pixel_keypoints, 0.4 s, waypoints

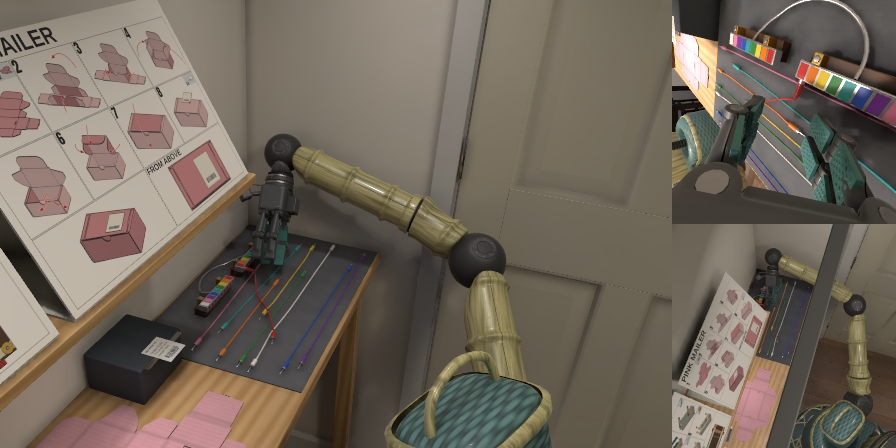R -145 66 1327, -12 97 -21, 19 23 95, 55. Base. Camera 763, 6 -87 -48

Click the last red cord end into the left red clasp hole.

R441462499428538502437547497 B500500500
